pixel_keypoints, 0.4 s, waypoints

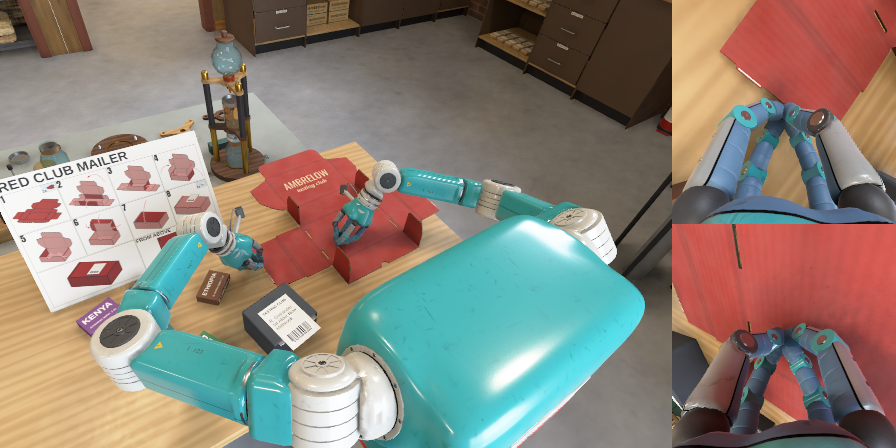R 9 42 1147, -55 76 35, 83 53 16, 0, tips 0 -6 123, 6 0 122, 0 5 122, -8 0 124. L -194 94 1050, 40 39 83, 74 -68 -4, 0, tips 0 6 125, 8 0 124, 0 -6 125, -7 0 125. Base. Camera 861, 8 -70 -71

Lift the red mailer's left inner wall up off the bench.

R527475507499524507505529507t500503497i497500499m500497498r506500497 L391532505424553505418561505t500495497i494500497m500508495r508500495 B500500500
